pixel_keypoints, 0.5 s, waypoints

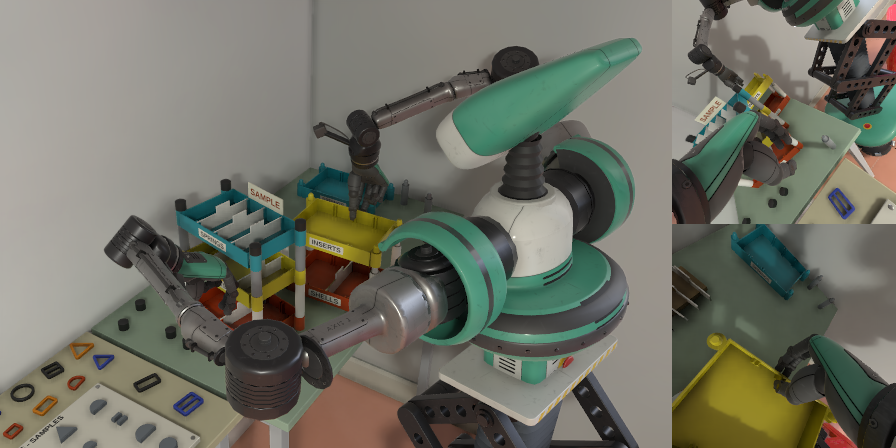R 43 -24 1572, -20 96 20, 39 -11 91, 7, tips 15 35 124, 23 57 125, 6 57 125, -10 43 56, -22 42 51. L -210 150 1214, 4 80 60, -80 38 -47, 24, tips 15 -27 124, 24 -66 126, 6 -67 125, -10 -41 66, -22 -39 59. Base. Camera 978, 3 -84 -53

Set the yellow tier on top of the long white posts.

R529410503517488505519487501t501515495i499493497m499491496r500499500l501500500 L368548500368635501389620499t500500500i500500500m500500500r500500500l500500499 B500500500
